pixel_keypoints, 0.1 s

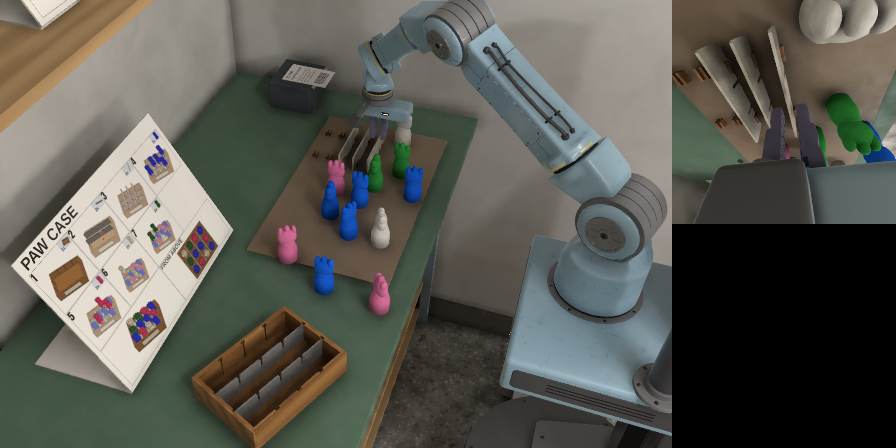R 89 -208 1675, -1 73 68, 94 23 -24, 13. Base. Camera 1866, 1 -73 -68

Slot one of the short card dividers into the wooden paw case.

R541305508531370507545374507 B500500500
